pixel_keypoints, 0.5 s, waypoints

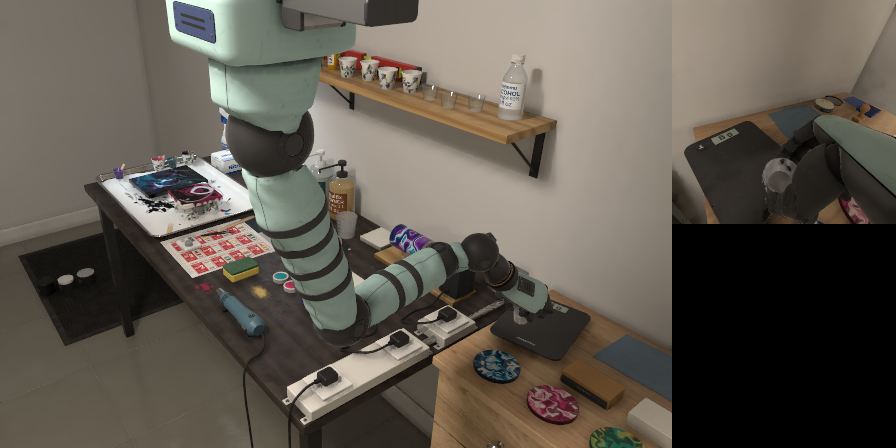R 412 185 1267, 10 61 78, 97 13 -22, 33, tips 14 21 124, 23 70 125, 5 69 125, -12 43 56, -28 40 51. Base. Camera 959, 1 -89 -46

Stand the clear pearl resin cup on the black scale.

R710582555694622550711627551t501512498i499494499m500495498r500500500l500499500 B500500500
